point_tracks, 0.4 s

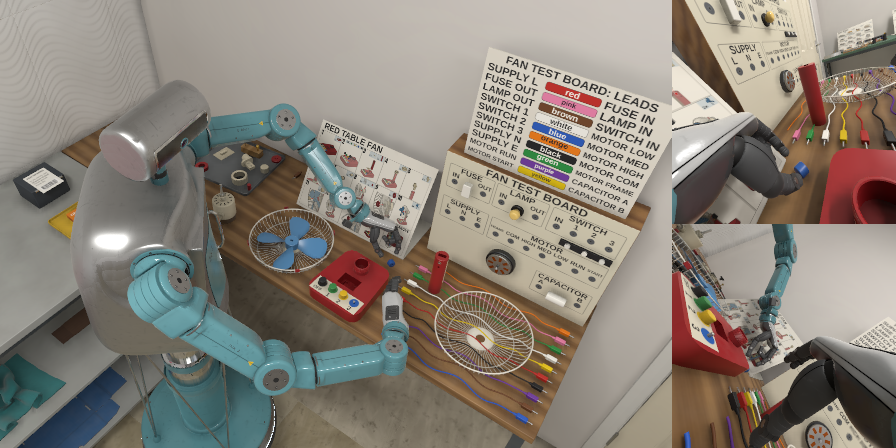R 163 213 1467, 29 4 96, -9 -99 7, 96, tips 15 -12 123, 21 106 124, 4 106 125. L 160 84 1657, 19 91 37, -98 20 3, 18, tips 15 -24 124, 15 -70 125, 6 -43 74. Base. Camera 1281, 2 -70 -71
0: (387.1, 307.1, 1.352)
1: (398.0, 324.0, 1.463)
2: (393.6, 280.7, 1.471)
3: (0.015, -0.012, 0.123)
4: (0.021, 0.106, 0.124)
5: (0.004, 0.106, 0.125)
10: (381.2, 214.5, 1.612)
11: (381.5, 251.9, 1.657)
12: (393.8, 249.5, 1.656)
13: (0.015, -0.024, 0.124)
14: (0.015, -0.070, 0.125)
15: (0.006, -0.043, 0.074)
base: (0.000, 0.000, 0.000)

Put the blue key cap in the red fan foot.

0: (387.2, 306.9, 1.352)
1: (398.0, 323.9, 1.463)
2: (393.7, 280.5, 1.471)
10: (375.5, 214.7, 1.636)
11: (381.0, 253.4, 1.661)
12: (392.3, 249.1, 1.667)
13: (0.015, -0.023, 0.124)
15: (0.006, -0.044, 0.074)
